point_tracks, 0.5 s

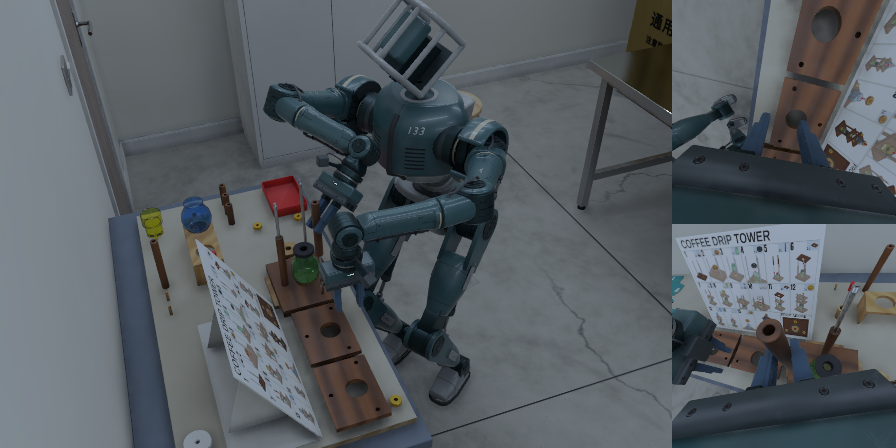R -48 4 1615, -55 84 2, -65 -44 62, 19. L 29 177 1550, 5 79 61, -95 24 -23, 39. Base. Camera 1252, -5 -79 -61
0: (342.7, 181.4, 1.613)
1: (319.7, 228.2, 1.603)
2: (309.2, 220.9, 1.627)
10: (346.0, 261.8, 1.476)
11: (335.7, 305.7, 1.543)
12: (360.5, 298.8, 1.557)
base: (0.000, 0.000, 0.000)

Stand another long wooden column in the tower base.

0: (344.3, 215.5, 1.674)
1: (321.1, 259.9, 1.667)
2: (313.3, 254.2, 1.685)
10: (345.8, 261.8, 1.476)
11: (335.6, 305.7, 1.543)
12: (360.4, 298.8, 1.557)
